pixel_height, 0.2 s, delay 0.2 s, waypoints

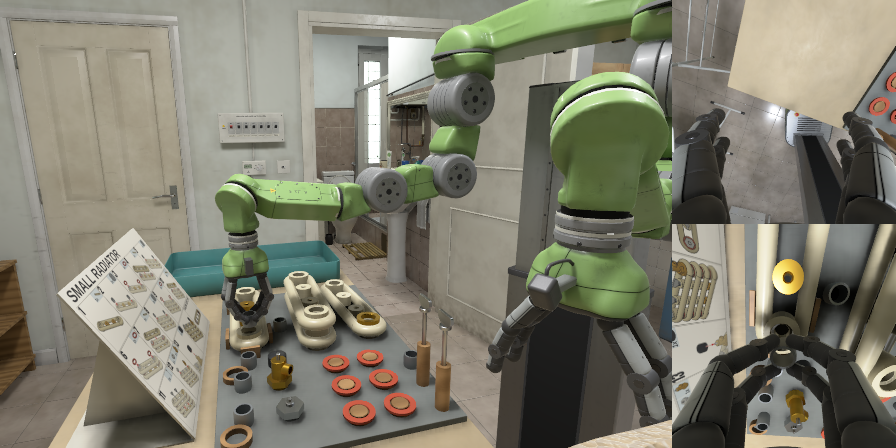R -193 361 781, 1 100 0, 92 -1 38, 5, tips 19 -11 145, 18 10 145, -18 10 145, -18 -11 146. L 231 247 348, 0 100 0, -57 0 82, 126, tips 18 74 147, 18 -74 147, -18 -74 147, -18 74 147. Base. Camera 458, 0 21 98, 100 2 0

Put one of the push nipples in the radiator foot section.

R247313090501500502495t500503499i500493497m500495498r500507497 L572387211 B500500500
